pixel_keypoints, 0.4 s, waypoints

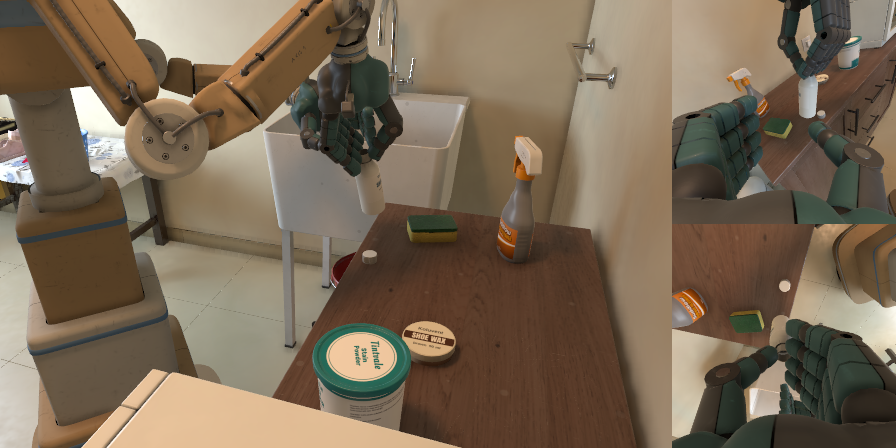R 48 -137 918, 15 71 68, -98 4 18, 9, tips 0 -22 179, 43 13 183, 14 13 183, -14 13 183, -43 13 183. L 28 -192 1089, 56 58 -58, -81 52 -26, 72, tips 0 50 180, 43 -47 184, 14 -47 184, -14 -47 184, -43 -47 184. Camera 523, -1 -88 -47

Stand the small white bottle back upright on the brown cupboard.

R512347359522452359510453355t500517494i500492497m500492497r500492497l500492497 L482328500494382499530350501t500500500i500500500m500499500r500499500l500500500
